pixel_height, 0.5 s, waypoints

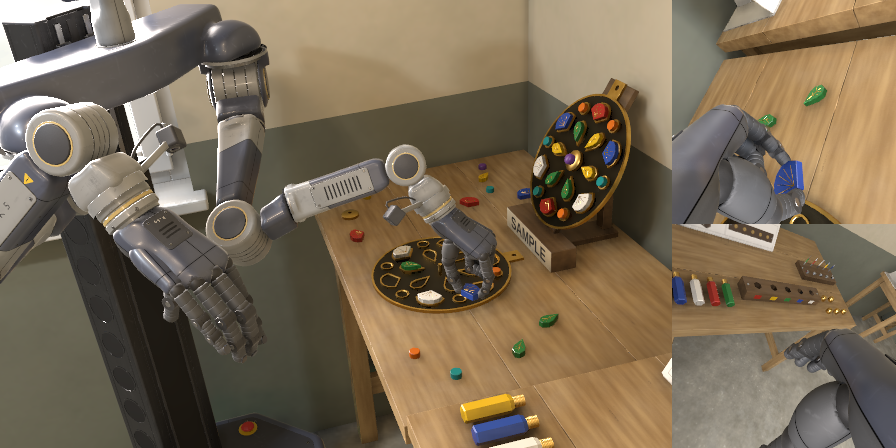R -187 439 633, 0 100 0, 85 0 -53, 96, tips 15 -12 123, 21 106 124, 4 106 125, -13 107 122, -28 104 102. L 144 696 1032, 0 100 0, -85 0 53, 13, tips 15 -27 124, 15 -67 125, 7 -44 64, -10 -41 57, -22 -41 52. Base. Camera 752, -6 47 88, 99 12 0

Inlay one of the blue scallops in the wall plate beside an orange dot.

R210323314500500500500 L476271056500581499487t501483495i502517495m500500499r500500500l500500499 B500500500
